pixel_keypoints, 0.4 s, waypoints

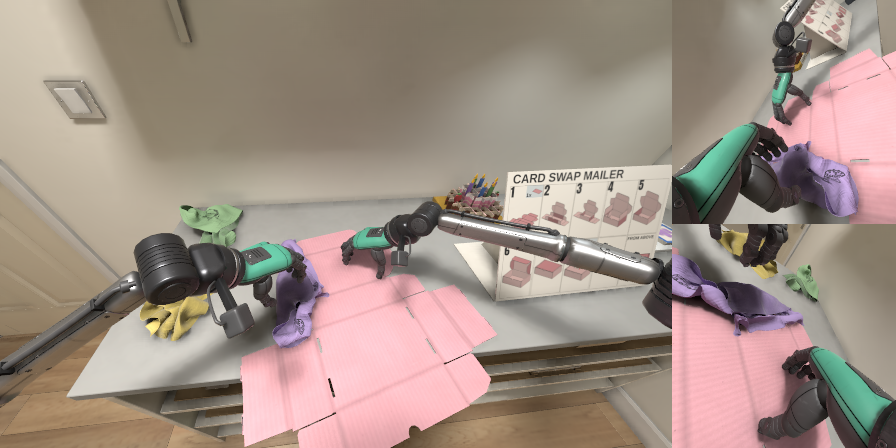R 72 111 595, -2 75 66, -89 -31 33, 78, tips 21 0 125, 21 93 125, 5 94 124, -12 94 122, -27 95 107. L -100 127 443, 7 67 74, -66 59 -47, 52, tips 15 -14 124, 21 -80 125, 4 -80 125, -13 -81 121, -27 -83 109. Base. Head -6 33. Camera 489, 2 -75 -66

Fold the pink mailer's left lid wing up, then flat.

R537511551546570542517547547t493501500i499500500m498499501r500500500l500500500 L432540510434615504464572511t500500500i500500500m500499500l500500500 B500500500 E501500
